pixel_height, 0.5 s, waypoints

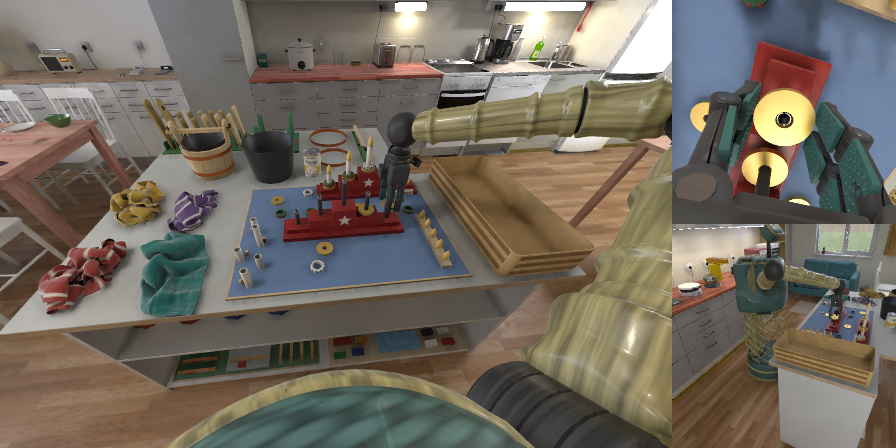R 174 476 620, 0 100 0, 11 0 -99, 52. Base. Head -20 43. Camera 592, 0 68 73, 100 0 0

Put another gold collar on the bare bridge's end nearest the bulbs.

R386212065500500500498 B500500500
